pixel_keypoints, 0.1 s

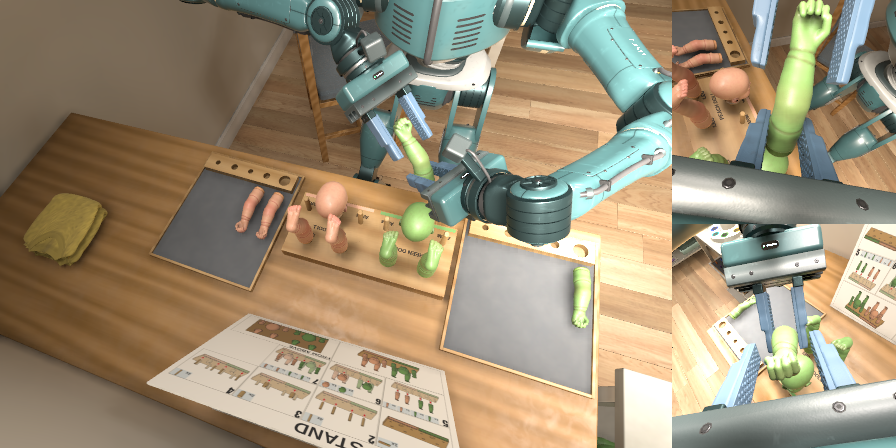R 114 -127 537, 56 81 18, -78 59 -21, 50. L 142 -80 565, -39 -31 87, 80 -58 15, 28. Base. Camera 755, -8 -44 -90

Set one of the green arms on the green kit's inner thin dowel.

R532279502590362502557399502 L640451500591420496581430504
